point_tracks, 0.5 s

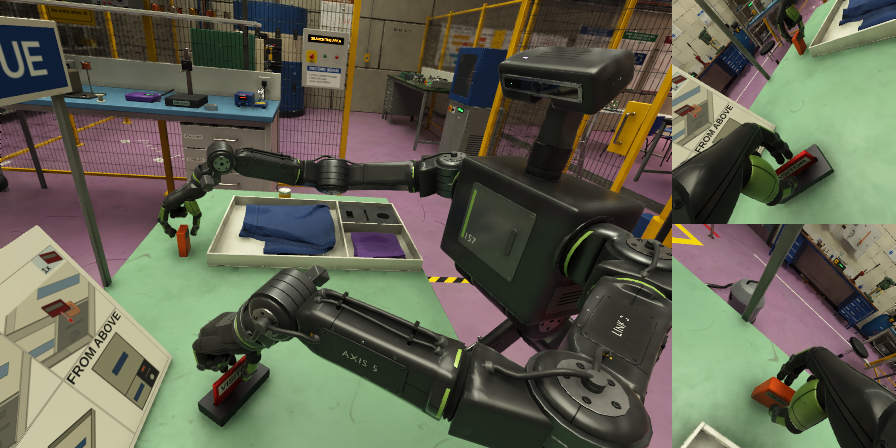R -398 18 892, -9 89 45, -98 0 -19, 34, tips 15 22 124, 23 71 125, 6 71 125, -10 40 67, -21 39 60. L -158 228 545, -9 88 46, 85 31 -42, 23, tips 15 -28 124, 24 -66 126, 7 -66 125, -10 -40 67, -21 -39 60. Base. Camera 524, 9 -88 -46
0: (176.4, 186.9, 0.838)
1: (192.9, 230.1, 0.897)
2: (170.5, 230.1, 0.887)
3: (0.015, 0.022, 0.124)
4: (0.023, 0.071, 0.125)
5: (0.006, 0.071, 0.125)
6: (-0.010, 0.040, 0.067)
7: (-0.021, 0.039, 0.060)
10: (231.5, 308.4, 0.490)
11: (245.4, 373.4, 0.536)
12: (225.4, 360.1, 0.554)
13: (0.015, -0.028, 0.124)
14: (0.024, -0.066, 0.126)
15: (0.007, -0.066, 0.125)
16: (-0.010, -0.040, 0.067)
17: (-0.021, -0.039, 0.060)
base: (0.000, 0.000, 0.000)

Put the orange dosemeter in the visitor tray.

0: (176.7, 186.9, 0.837)
1: (191.1, 230.1, 0.896)
2: (173.0, 230.1, 0.888)
3: (0.015, 0.027, 0.124)
4: (0.023, 0.065, 0.125)
5: (0.006, 0.067, 0.125)
10: (231.5, 308.0, 0.490)
11: (242.6, 371.3, 0.538)
12: (227.9, 361.5, 0.552)
13: (0.015, -0.033, 0.124)
14: (0.024, -0.059, 0.126)
15: (0.007, -0.061, 0.125)
